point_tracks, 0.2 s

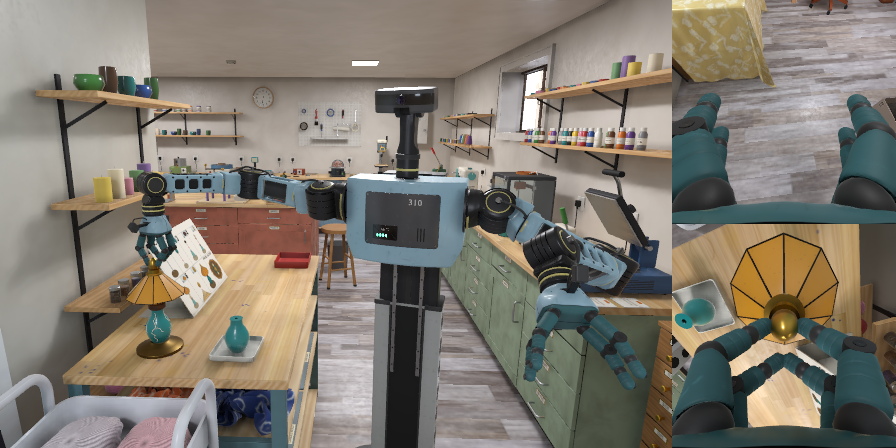R -515 104 1265, 0 98 21, -94 -7 32, 19, tips 19 -17 130, 19 18 130, -19 5 126, -19 -6 126. L 347 208 620, -12 73 -67, -99 -4 14, 112, tips 19 66 131, 19 -66 131, -19 -66 131, -19 66 131. Base. Camera 1441, 1 -98 -21
0: (153.4, 218.2, 1.239)
1: (162.4, 259.6, 1.258)
2: (151.5, 258.2, 1.271)
3: (0.019, -0.017, 0.130)
4: (0.019, 0.018, 0.130)
5: (-0.019, 0.005, 0.126)
6: (-0.019, -0.006, 0.126)
10: (561.5, 297.9, 0.700)
11: (531.4, 365.7, 0.629)
12: (630.9, 373.6, 0.610)
13: (0.019, 0.066, 0.131)
14: (0.019, -0.066, 0.131)
15: (-0.019, -0.066, 0.131)
16: (-0.019, 0.066, 0.131)
base: (0.000, 0.000, 0.000)

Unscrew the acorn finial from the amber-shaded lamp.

0: (148.9, 218.1, 1.239)
1: (156.7, 258.5, 1.268)
2: (147.7, 259.2, 1.260)
3: (0.019, 0.002, 0.122)
4: (0.019, -0.011, 0.116)
5: (-0.019, -0.011, 0.117)
6: (-0.019, 0.010, 0.117)
10: (561.4, 298.0, 0.700)
11: (531.2, 365.8, 0.629)
12: (630.7, 373.7, 0.610)
